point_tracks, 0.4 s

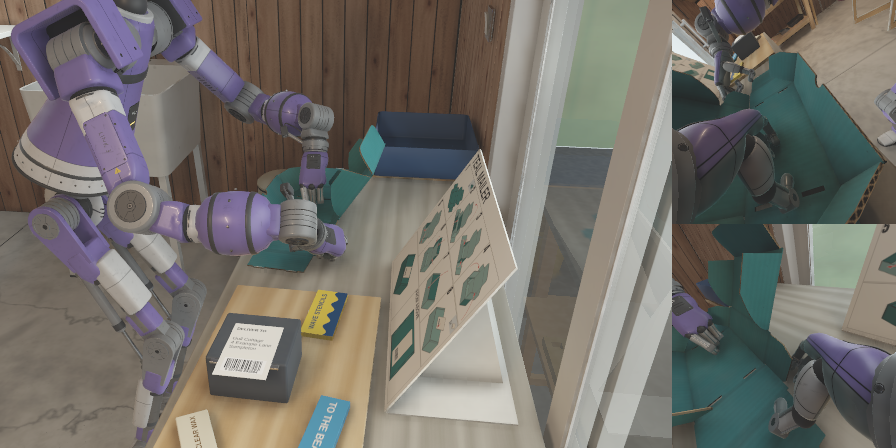R -49 54 1245, -38 37 85, 91 -1 41, 29, tips 16 16 107, 16 78 108, 6 43 74, -10 40 66. L -67 -44 1464, 1 83 55, 3 -55 83, 29, tips 16 -17 107, 16 -77 106, 6 -44 74, -10 -40 66. Base. Camera 646, 1 -88 -47
0: (333.3, 227.9, 1.143)
1: (301.4, 248.4, 1.234)
2: (322.8, 247.7, 1.255)
3: (0.016, 0.016, 0.107)
4: (0.016, 0.078, 0.108)
5: (0.006, 0.043, 0.074)
6: (-0.010, 0.040, 0.066)
10: (306.8, 163.2, 1.398)
11: (309.1, 200.5, 1.485)
12: (307.7, 210.7, 1.444)
13: (0.016, -0.017, 0.107)
14: (0.016, -0.077, 0.106)
15: (0.006, -0.044, 0.074)
16: (-0.010, -0.040, 0.066)
base: (0.000, 0.000, 0.000)

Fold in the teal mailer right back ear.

0: (320.3, 217.6, 1.157)
1: (289.4, 241.0, 1.246)
2: (310.2, 238.4, 1.268)
10: (306.4, 169.4, 1.405)
11: (308.4, 204.2, 1.498)
12: (306.8, 216.5, 1.453)
13: (0.016, -0.017, 0.106)
14: (0.014, -0.089, 0.112)
